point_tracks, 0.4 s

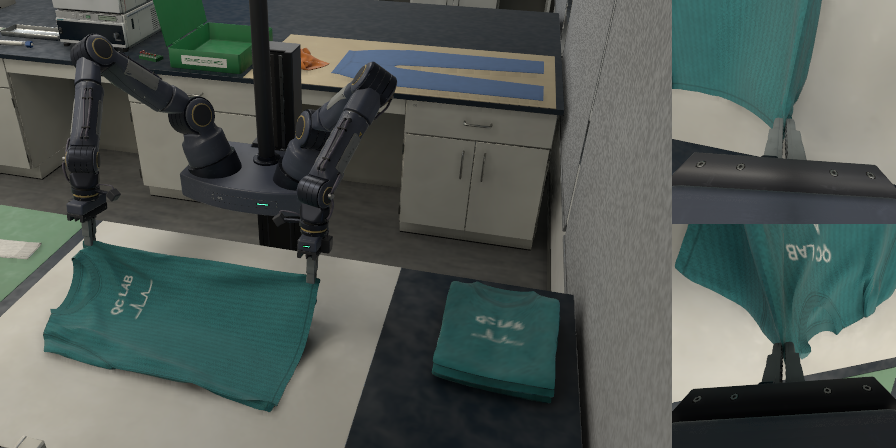R -655 43 1795, -6 93 37, -25 35 -90, 4. L -60 132 1660, -6 93 37, 26 -35 90, 3. Base. Camera 1128, 0 -85 -53
0: (85.5, 196.9, 1.750)
1: (91.7, 237.6, 1.806)
2: (86.5, 240.9, 1.784)
10: (312.8, 231.5, 1.615)
11: (312.0, 274.4, 1.670)
12: (309.3, 278.4, 1.649)
base: (0.000, 0.000, 0.000)

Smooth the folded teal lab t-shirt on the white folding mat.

0: (77.9, 177.3, 1.706)
1: (79.9, 222.5, 1.743)
2: (74.7, 224.1, 1.721)
10: (310.9, 211.2, 1.572)
11: (307.9, 259.5, 1.607)
12: (305.4, 261.6, 1.588)
